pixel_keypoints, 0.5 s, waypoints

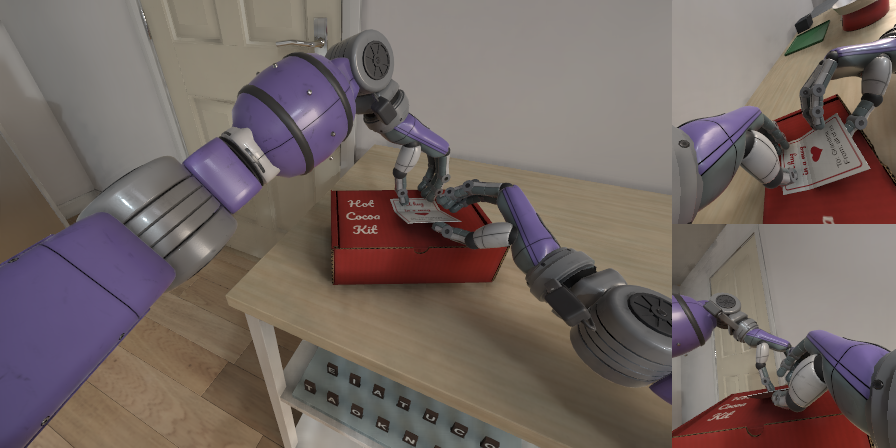R 155 -17 416, -68 -8 73, 31 -93 19, 22, tips 14 26 124, 21 63 125, 4 63 125, -13 63 121. L 136 -48 492, 2 83 56, -96 18 -22, 30, tips 16 -24 125, 21 -70 125, 4 -69 125, -13 -71 122. Base. Camera 1104, 0 -80 -60

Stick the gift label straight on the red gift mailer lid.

R712491487606501490613464488t504503501i500500500m500499500r500500500 L590350506564461504593454506t499500500i500500501m499496501 B500500500
